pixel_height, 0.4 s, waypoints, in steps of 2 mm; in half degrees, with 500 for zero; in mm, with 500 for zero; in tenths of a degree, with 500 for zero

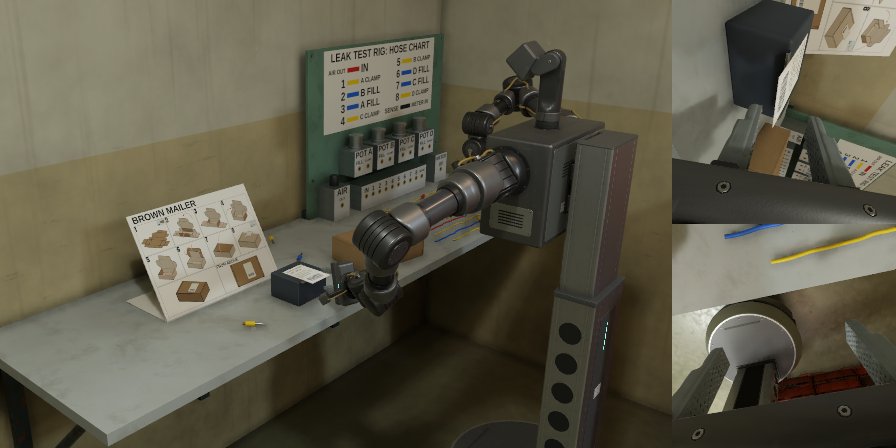R 461 785 2313, 0 100 0, 63 0 78, 106. L -17 826 1827, -48 26 84, -13 -97 22, 40. Base. Camera 1721, 0 34 94, 100 -1 0

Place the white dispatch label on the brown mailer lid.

R471208468 L320277442504500503500 B500500500
